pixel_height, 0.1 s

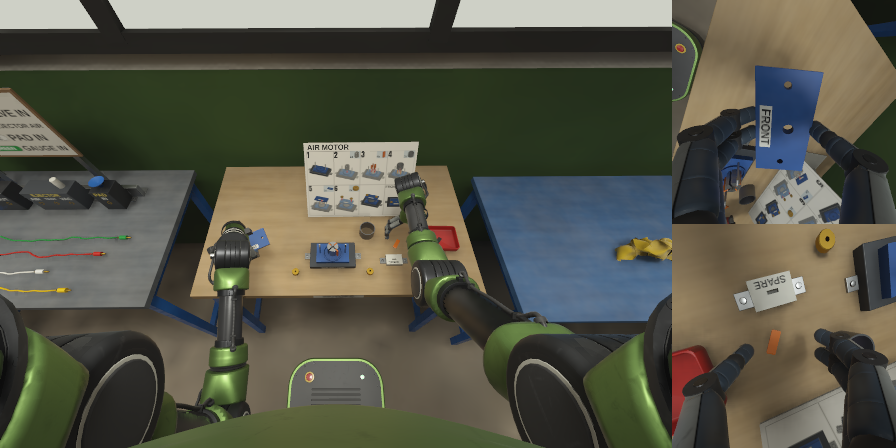R 234 863 481, -26 95 -17, -95 -23 19, 68, tips 0 -43 149, 12 42 150, -12 42 150. L -282 755 395, -5 95 32, -42 -31 85, 53, tips 0 35 145, 12 -35 146, -12 -35 146. Base. Head 0 58. Camera 927, 0 85 53, 100 0 0

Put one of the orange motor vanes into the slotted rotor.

R398235064500500500557t500470497i500532497m500531497 L247242173500500500485t500480495i500519496m500518497 B500500500
